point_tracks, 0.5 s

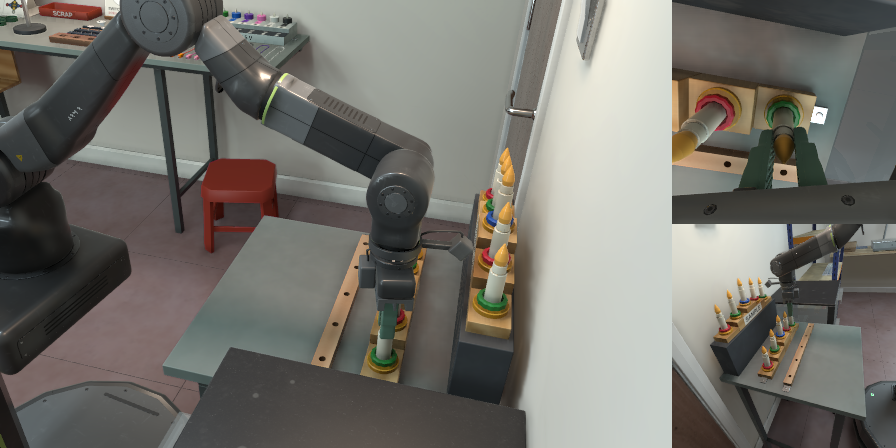R 73 145 854, -3 84 54, 2 54 -84, 17. Base. Camera 680, 4 -84 -54
0: (392.7, 255.9, 0.789)
1: (384.5, 314.8, 0.869)
2: (386.7, 332.3, 0.838)
base: (0.000, 0.000, 0.000)

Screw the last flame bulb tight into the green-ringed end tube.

0: (392.9, 255.9, 0.788)
1: (384.8, 311.8, 0.874)
2: (386.3, 335.4, 0.833)
